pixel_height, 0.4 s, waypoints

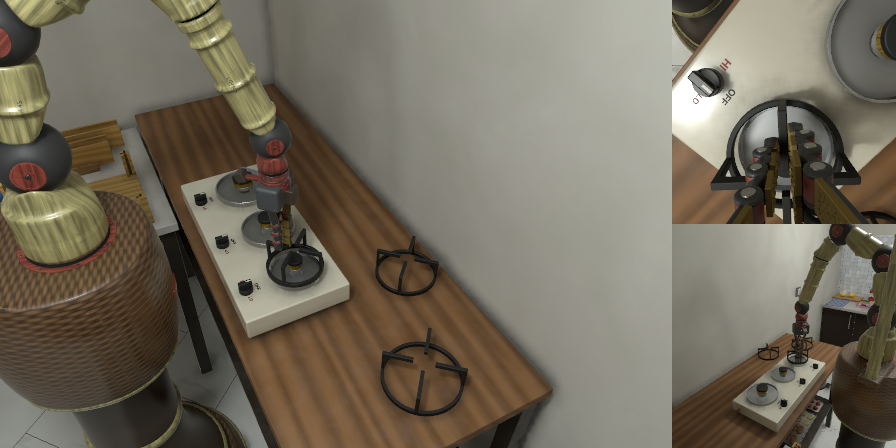R -136 842 913, -1 100 0, 32 0 95, 7. Base. Camera 1008, -1 66 76, 100 1 0

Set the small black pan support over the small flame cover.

R279241161500500500493 B500500500
